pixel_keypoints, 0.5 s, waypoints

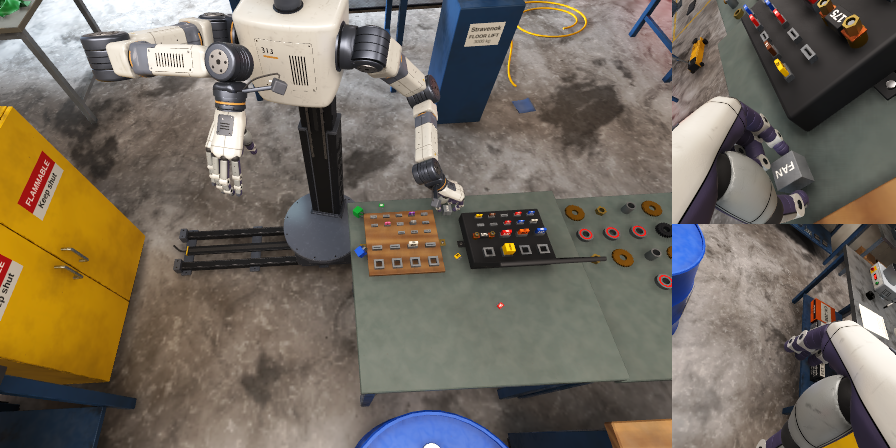R -204 -121 820, 4 50 86, -21 85 -48, 96, tips 15 -12 123, 21 106 124, 4 106 125, -13 107 122, -28 104 102. L 393 -54 1292, 4 50 86, -100 2 3, 23, tips 15 -20 124, 15 -73 126, 6 -44 74, -10 -40 66, -21 -39 59. Base. Camera 2019, -4 -50 -86

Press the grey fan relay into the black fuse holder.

R393360500 L618447503604476502614477502t500494500i500506500m500500499r500500500l500500499
